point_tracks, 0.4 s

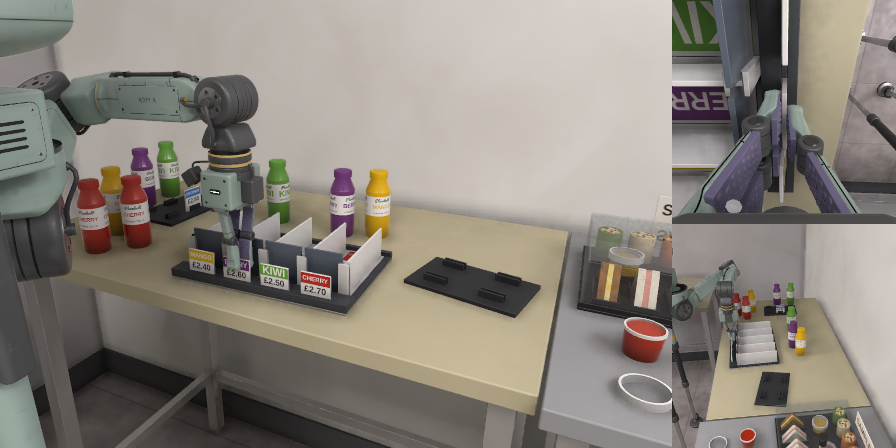R -158 53 831, -1 94 35, -40 32 -86, 3. Base. Camera 1241, 1 -94 -34
0: (230.9, 184.0, 0.789)
1: (239.5, 253.9, 0.841)
2: (231.1, 259.4, 0.820)
base: (0.000, 0.000, 0.000)

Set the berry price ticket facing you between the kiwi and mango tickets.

0: (230.9, 184.0, 0.789)
1: (241.2, 252.8, 0.845)
2: (229.3, 260.7, 0.816)
